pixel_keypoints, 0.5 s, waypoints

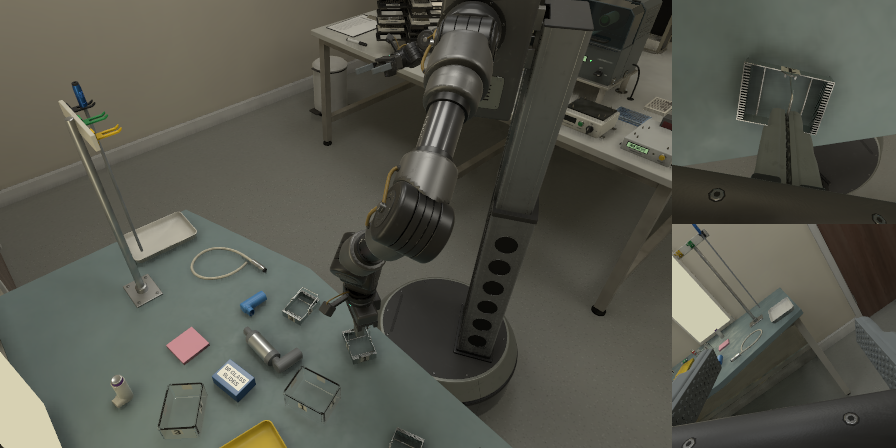R 112 -555 1727, -86 39 -32, -44 -27 86, 110. L 55 252 1135, 1 75 66, -29 -63 72, 1. Base. Camera 1726, -2 -75 -66

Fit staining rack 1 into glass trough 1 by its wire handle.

R557257500 L523594479520641479522648483 B500500500
